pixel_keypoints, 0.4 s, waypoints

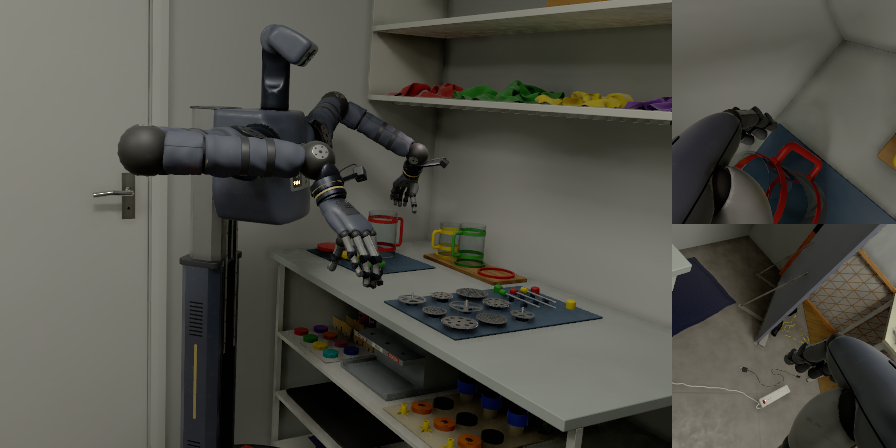R 33 89 1290, -6 98 19, 68 18 -71, 96, tips 15 -12 123, 21 106 124, 4 106 125, -13 107 122, -28 104 102. L 249 -53 2408, -5 98 19, 18 19 -97, 96, tips 15 23 117, 21 -117 117, 4 -117 119, -12 -118 115, -28 -114 95. Base. Camera 565, 5 -98 -19

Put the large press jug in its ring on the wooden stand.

R521475500 L558421506568476512544468501t500500500i500500500m500500500r500501501l500500500
